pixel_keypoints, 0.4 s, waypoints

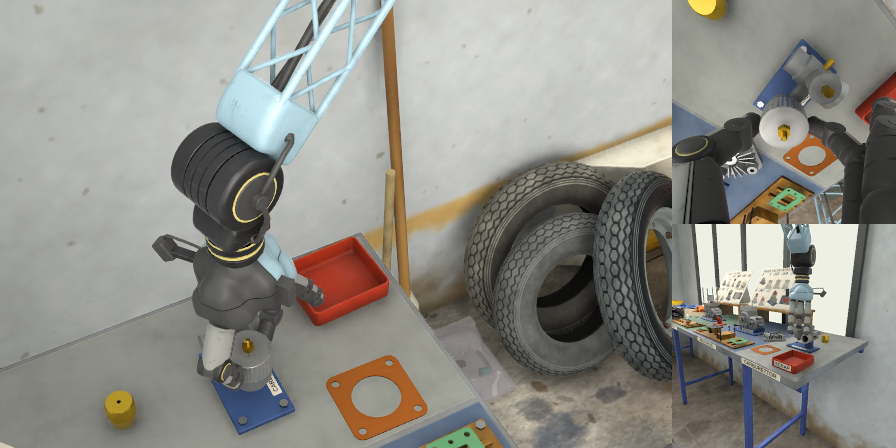R -101 147 1178, 1 69 72, 46 -64 61, 48, tips 0 -37 175, 30 105 172, 0 34 177, -30 107 171. Camera 1045, -1 -69 -72

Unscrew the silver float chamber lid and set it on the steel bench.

R404587500408726496416651503t500498500i500504497m500501500r500504497
